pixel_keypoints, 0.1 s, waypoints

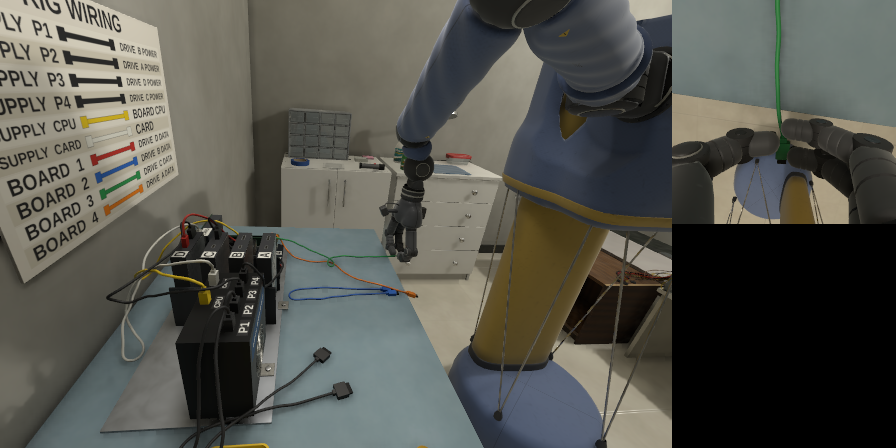R 181 94 873, -12 91 39, -19 -41 89, 4, tips 0 -16 158, 15 6 160, -15 14 160. Base. Camera 1231, 7 -91 -41

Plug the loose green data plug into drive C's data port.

R569490501563550495559542504t500499499i500505499m500501499 B500500501
